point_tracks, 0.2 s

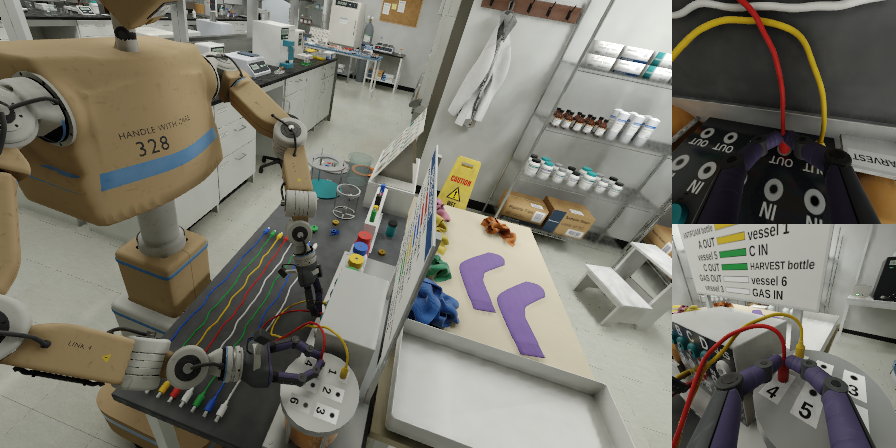R -39 272 633, 92 12 38, 24 59 -77, 2, tips 0 -9 146, 0 9 147. L -50 241 877, 20 95 25, 22 -29 93, 0, tips 0 8 146, 0 -9 147. Base. Camera 752, 16 -81 -57
0: (254.9, 361.6, 0.587)
1: (314.5, 353.7, 0.641)
2: (316.6, 363.7, 0.624)
3: (0.000, -0.009, 0.146)
4: (0.000, 0.009, 0.147)
10: (307.4, 270.3, 0.847)
11: (318.0, 307.6, 0.886)
12: (316.0, 311.5, 0.868)
13: (0.000, 0.008, 0.146)
14: (0.000, -0.009, 0.147)
base: (0.000, 0.000, 0.000)

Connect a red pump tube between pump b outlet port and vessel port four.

0: (255.3, 361.5, 0.586)
1: (314.4, 351.4, 0.644)
2: (317.5, 365.9, 0.619)
3: (0.000, -0.016, 0.146)
4: (0.000, 0.015, 0.146)
10: (307.0, 270.2, 0.847)
11: (318.2, 306.6, 0.890)
12: (315.4, 312.2, 0.864)
13: (0.000, 0.015, 0.146)
14: (0.000, -0.014, 0.146)
